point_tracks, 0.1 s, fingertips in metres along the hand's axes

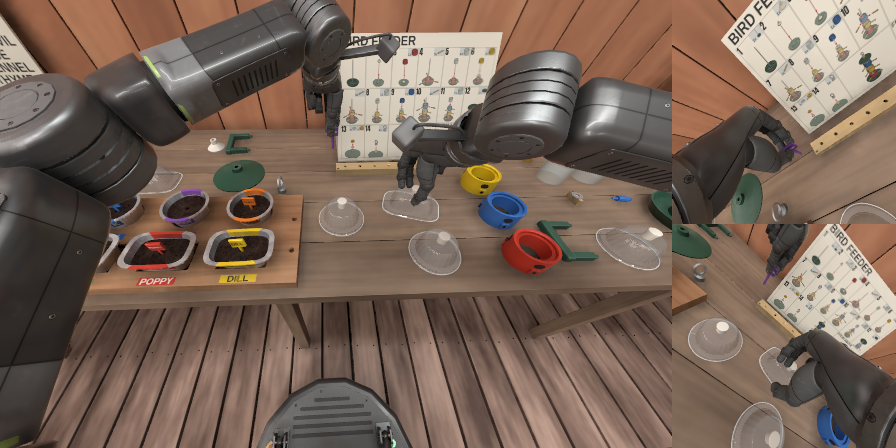R 143 -64 426, -1 62 78, -16 -77 61, 32, tips 15 23 124, 24 70 125, 7 71 125, -10 40 66, -21 39 59. L -10 -217 510, -1 63 77, -2 77 -63, 1, tips 15 -38 124, 24 -55 126, 7 -53 126, -10 -42 56, -22 -42 51. Base. Camera 394, 1 -63 -77
0: (432.2, 129.6, 0.332)
1: (415.2, 199.2, 0.410)
2: (405.3, 180.4, 0.442)
3 thumb: (0.015, 0.023, 0.124)
4 index: (0.024, 0.070, 0.125)
5 middle: (0.007, 0.071, 0.125)
6 ring: (-0.010, 0.040, 0.066)
7 little: (-0.021, 0.039, 0.059)
10: (330.2, 65.6, 0.417)
11: (330.4, 129.9, 0.504)
12: (330.7, 125.3, 0.517)
13 thumb: (0.015, -0.038, 0.124)
14 index: (0.024, -0.055, 0.126)
15 middle: (0.007, -0.053, 0.126)
16 ring: (-0.010, -0.042, 0.056)
17 little: (-0.022, -0.042, 0.051)
base: (0.000, 0.000, 0.000)

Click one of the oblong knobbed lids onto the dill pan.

0: (440.5, 119.6, 0.362)
1: (424.3, 186.3, 0.440)
2: (412.8, 169.8, 0.472)
6 ring: (-0.010, 0.040, 0.065)
10: (298.4, 67.6, 0.397)
11: (304.3, 134.4, 0.483)
12: (305.2, 129.7, 0.495)
13 thumb: (0.016, -0.050, 0.121)
14 index: (0.023, -0.049, 0.124)
15 middle: (0.006, -0.046, 0.123)
16 ring: (-0.010, -0.043, 0.056)
17 little: (-0.021, -0.041, 0.052)
